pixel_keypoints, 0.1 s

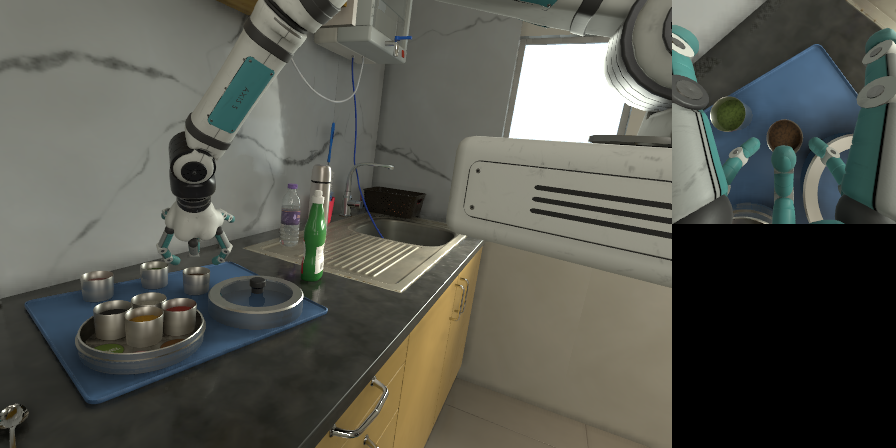R -296 64 821, -22 70 68, 70 60 -38, 104, tips 0 -118 127, 112 -36 130, 24 33 147, 12 -17 93, -39 -12 147. Base. Camera 1204, 9 -97 -22

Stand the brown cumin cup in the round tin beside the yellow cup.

R359492504345527502376578506t500500501i500500500m500500500r500500501l500500500 B500500500
